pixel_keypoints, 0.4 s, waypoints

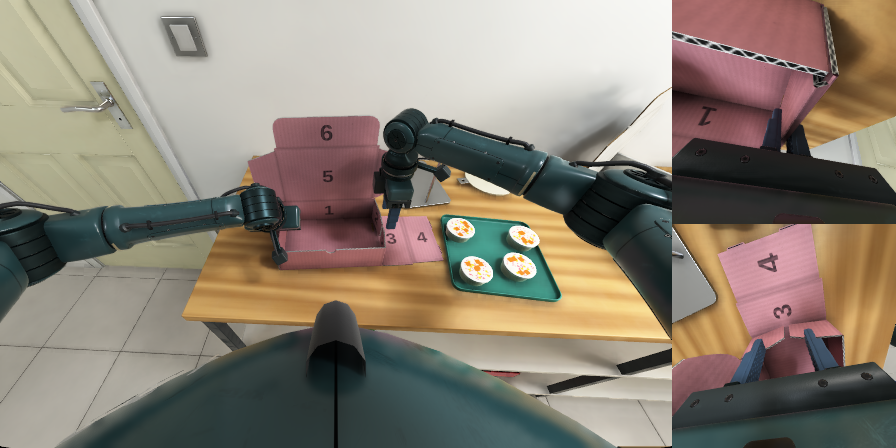R 125 -24 604, 2 66 75, 1 75 -66, 55. L -136 4 645, -3 15 99, -100 4 -3, 8. Base. Head 0 49. Camera 534, 0 -66 -75

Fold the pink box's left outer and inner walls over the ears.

R595425508583480480580491533 L423490500432503500440503499 B500500500
